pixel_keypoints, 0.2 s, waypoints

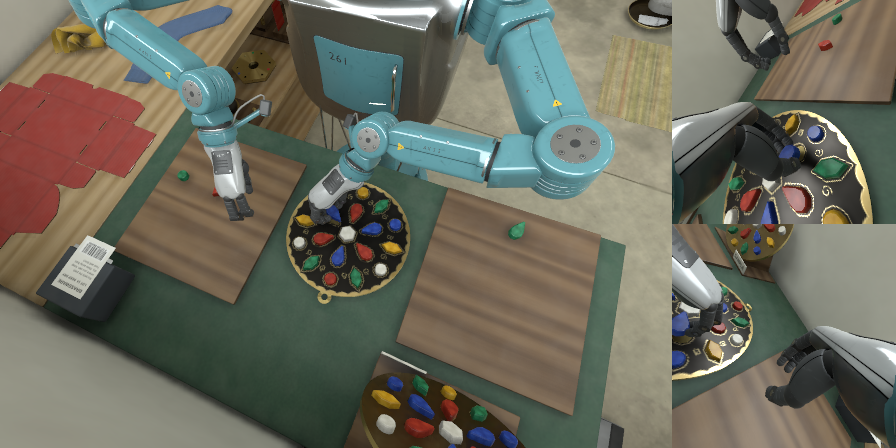R -178 -48 719, 7 39 92, 2 92 -39, 35, tips 15 22 124, 21 72 125, 4 71 125. L -11 -32 772, 8 38 92, 83 -53 15, 19, tips 15 -28 124, 21 -62 125, 4 -62 126. Base. Camera 732, -7 -39 -92

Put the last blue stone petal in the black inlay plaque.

R389416499411443501409484497t500500500i500501500m500500500 L487438511496473508487483510t500490497i500507498m500504499 B500500500
